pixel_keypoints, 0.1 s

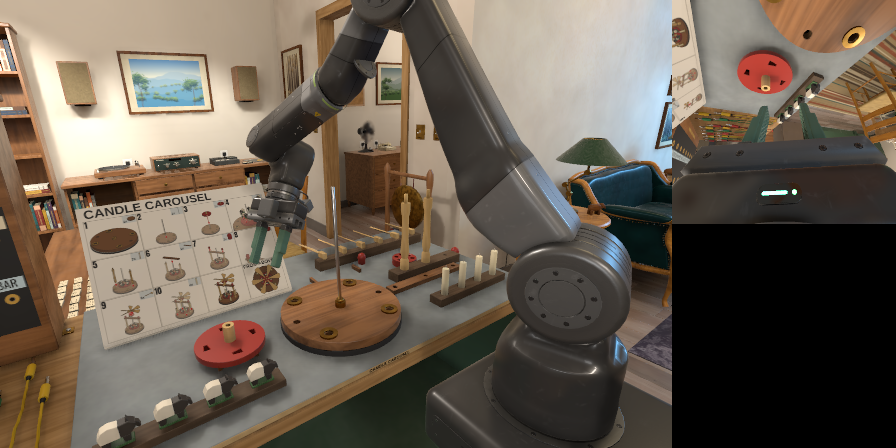R -140 70 706, -21 95 -22, 89 10 -44, 42. Base. Camera 1319, -4 -95 -31

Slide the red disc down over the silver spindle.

R443503510410579512431591501 B500500500
